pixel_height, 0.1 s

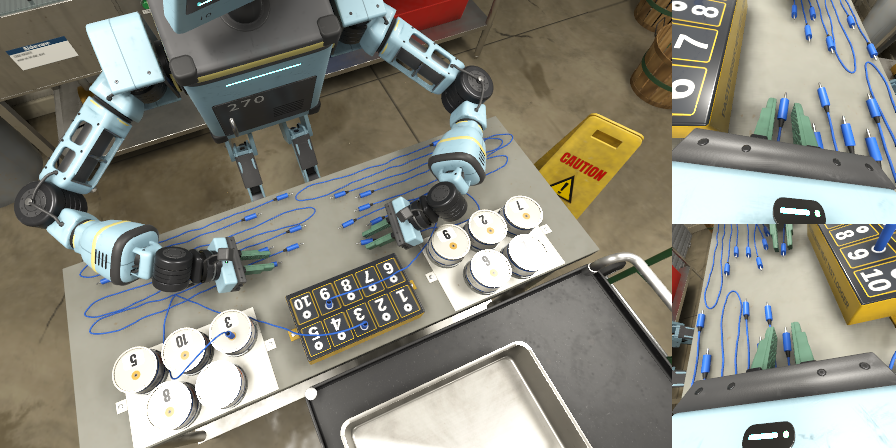R -173 827 312, 76 58 29, 36 0 -93, 22. L 71 860 379, -80 57 -18, -22 0 97, 23. Base. Camera 876, -1 90 44, 100 1 0

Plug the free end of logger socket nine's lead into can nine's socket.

R265260048 L369239012500500500500 B500500500
